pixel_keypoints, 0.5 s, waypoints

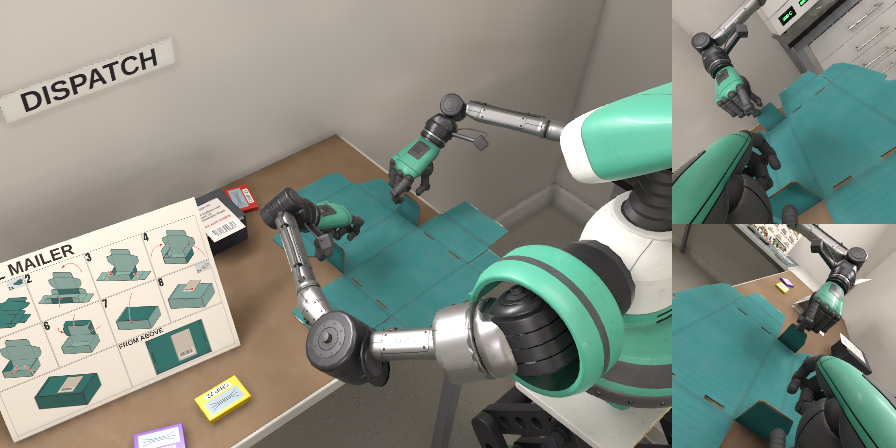R 159 -53 1609, -13 78 62, -74 34 -57, 26, tips 17 18 107, 16 75 108, 6 43 74, -10 40 66, -22 39 60. L 8 49 1499, 9 65 76, -76 54 -37, 26, tips 16 -18 107, 16 -75 108, 6 -44 74, -10 -41 66, -21 -39 60. Base. Camera 1137, 1 -72 -69

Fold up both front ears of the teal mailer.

R642428471635491472623501474t501500501i500500500m500500500r500499500l501499500 L522552432517621435536597437t500501500i500501500m500501500r500501500l500501500 B500500500
